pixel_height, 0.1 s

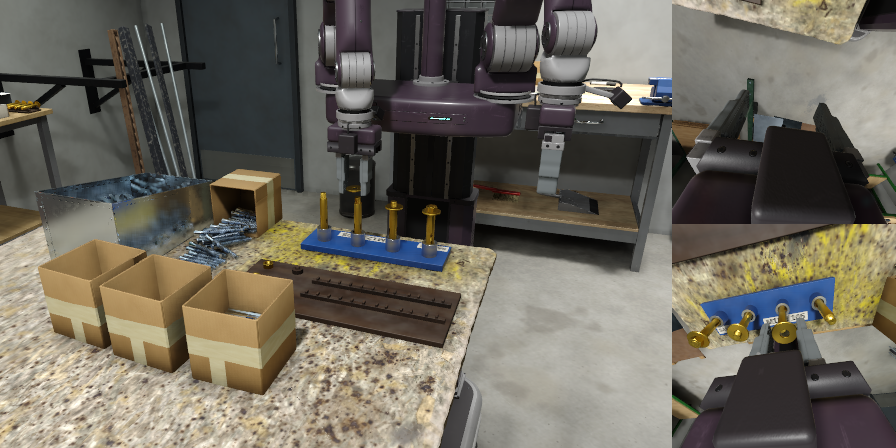R 31 365 1038, -1 100 -1, -93 0 37, 35. L 347 294 874, 0 100 0, 37 0 93, 94. Base. Camera 509, -1 39 92, 100 2 0

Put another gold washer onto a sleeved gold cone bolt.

R357188137501500499490 L547176214 B500500500
